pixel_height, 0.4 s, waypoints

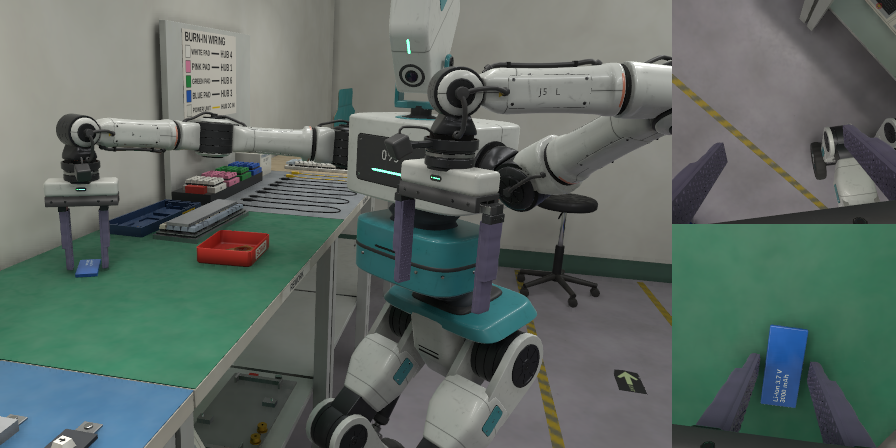R -479 386 1131, 0 100 0, -96 0 -28, 53. L 150 280 764, 0 100 0, -63 0 77, 128. Base. Camera 403, 1 25 97, 100 -3 0

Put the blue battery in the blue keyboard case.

R087261017500500500474 B500500500
